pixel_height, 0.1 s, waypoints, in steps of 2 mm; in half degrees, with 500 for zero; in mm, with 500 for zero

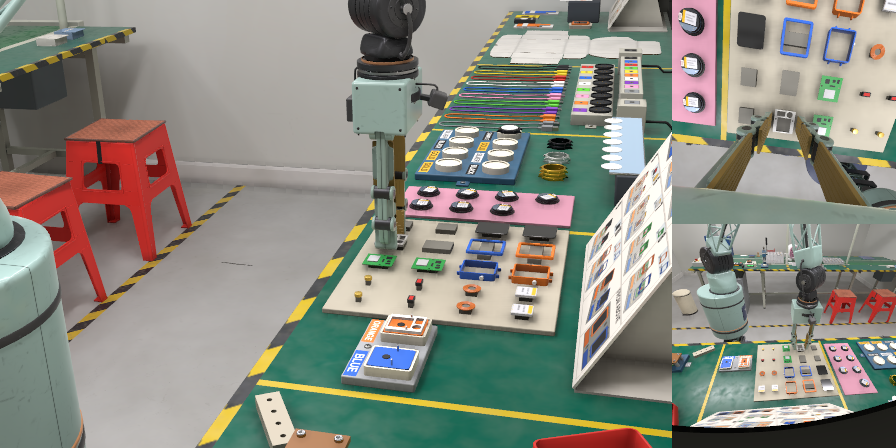R 65 530 1312, 0 100 0, -28 0 -96, 49. Camera 1371, -1 37 93, 100 4 0

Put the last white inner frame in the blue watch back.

R390226420500500500500
